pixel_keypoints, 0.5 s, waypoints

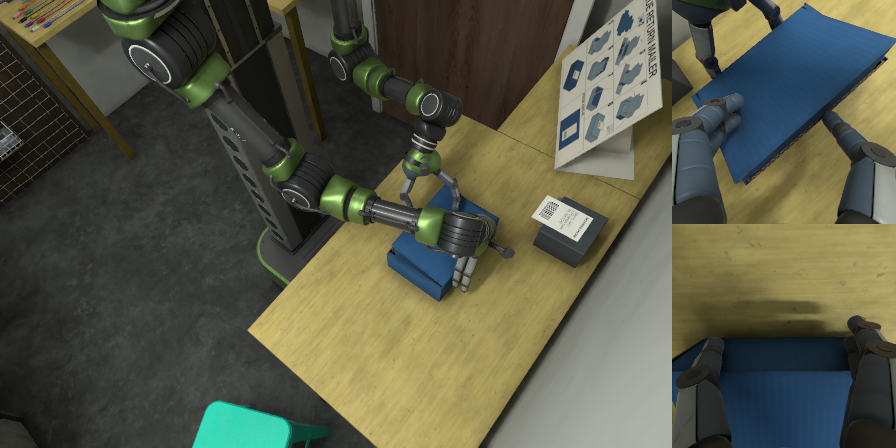R 331 87 1112, 22 54 81, -60 73 -33, 126, tips 0 -76 145, 12 73 147, -12 74 147. L 235 -39 1138, 30 91 27, -94 23 26, 86, tips 0 51 146, 12 -50 147, -12 -55 146. Base. Camera 1913, -14 -50 -86

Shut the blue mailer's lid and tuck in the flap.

R639514500652520499623587501t500501500i500500500m500500500 L589405508571481504618473516t500501500i500498500m500507500
